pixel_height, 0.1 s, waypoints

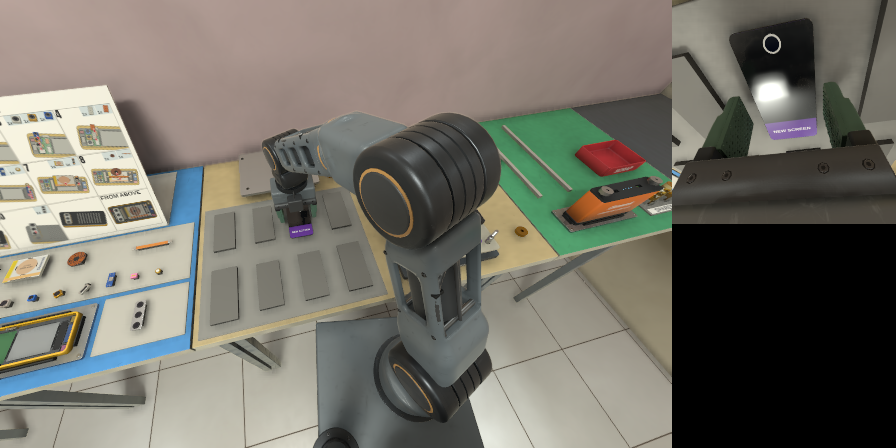R -98 518 409, 0 100 0, 98 0 22, 69. Base. Head -4 54. Camera 548, 0 81 58, 100 0 0

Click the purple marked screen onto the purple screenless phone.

R297213021 B500500500
